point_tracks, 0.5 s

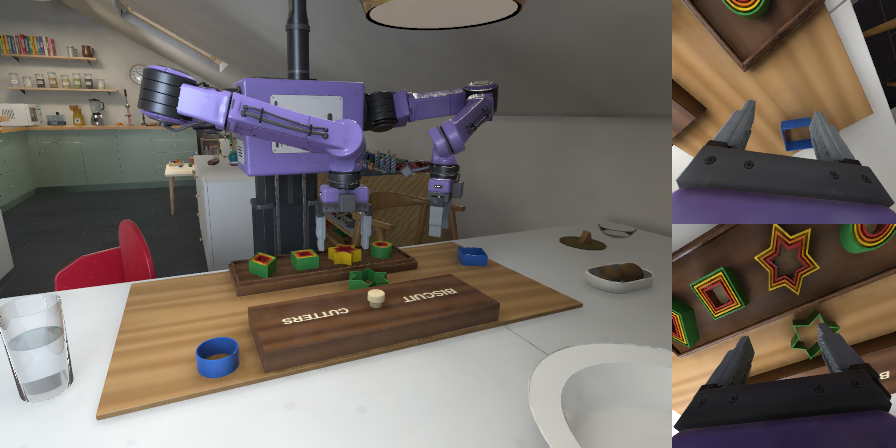R 15 40 833, -1 96 28, 99 -3 16, 84. L 252 8 955, -1 96 27, 44 -24 87, 73. Base. Camera 366, 1 -96 -27
0: (343.3, 186.3, 0.800)
1: (317.8, 242.9, 0.825)
2: (366.0, 241.0, 0.842)
10: (442.3, 177.3, 0.923)
11: (442.0, 221.7, 0.995)
12: (433.9, 231.0, 0.915)
base: (0.000, 0.000, 0.000)

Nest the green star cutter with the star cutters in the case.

0: (368.8, 205.5, 0.781)
1: (342.0, 261.1, 0.816)
2: (392.3, 262.1, 0.812)
10: (478.7, 190.5, 0.936)
11: (470.0, 232.6, 1.013)
12: (477.1, 244.2, 0.925)
